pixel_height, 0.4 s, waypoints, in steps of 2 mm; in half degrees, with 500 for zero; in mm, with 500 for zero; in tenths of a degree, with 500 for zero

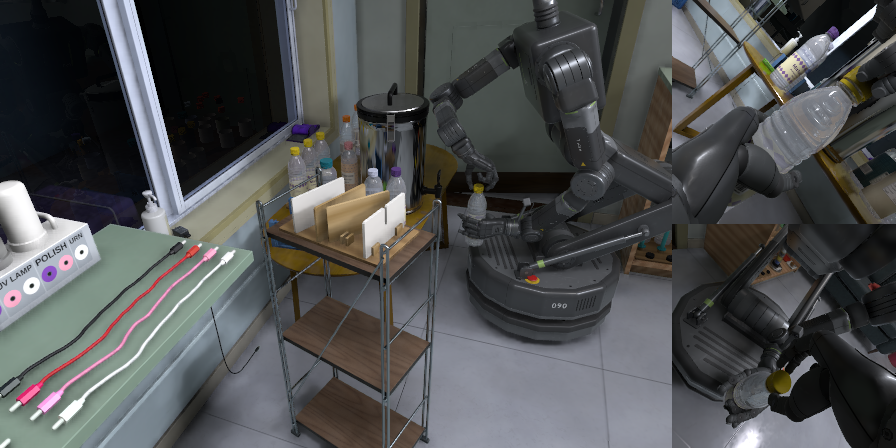R 440 732 1447, 0 100 0, 99 0 -10, 35, tips 15 22 124, 23 72 125, 6 72 125, -10 40 66, -21 39 59. L 412 860 1474, -66 -2 75, 75 5 66, 25, tips 16 -20 125, 23 -73 128, 6 -47 117, -12 -51 116, -28 -89 109. Base. Camera 1278, -3 51 86, 100 6 0

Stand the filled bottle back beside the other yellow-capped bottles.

R478185273500500500476t500512500i500489500m500488500r500500500l500500499 L465214209499501500486t500493500i500502500m499503498r500502499l500500500 B501500500
